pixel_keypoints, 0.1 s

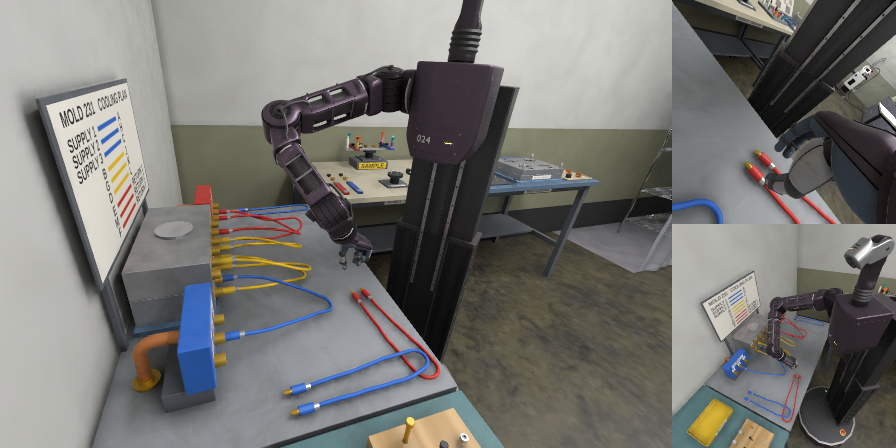R 39 101 815, -10 87 49, 79 -23 57, 26, tips 13 20 104, 20 58 105, 6 59 105, -8 34 55, -18 33 50. Base. Camera 572, 7 -90 -44

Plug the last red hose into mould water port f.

R530523488516587492534577491t500500500i500500500m500501500r500500500l500500500 B500500500
